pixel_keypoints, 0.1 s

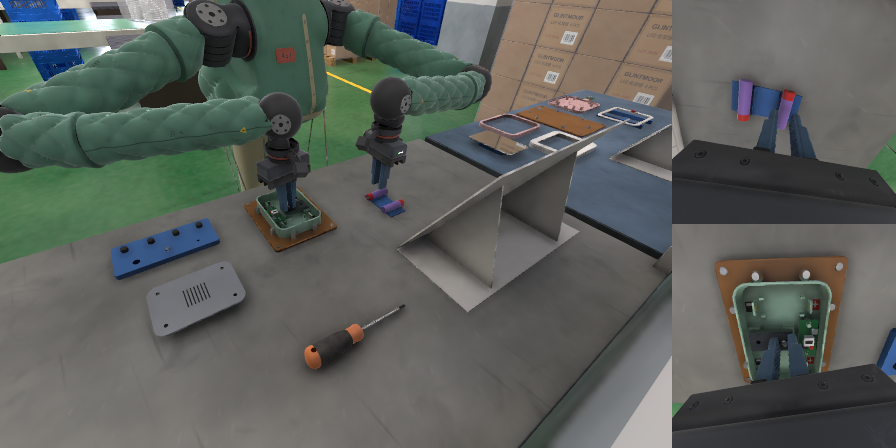R -115 -48 725, -3 77 64, -71 43 -55, 13. L 112 -110 793, -3 77 64, -55 -54 63, 17. Camera 473, 3 -77 -64

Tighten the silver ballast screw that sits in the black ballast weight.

R447400500453463505448474497 L548370500
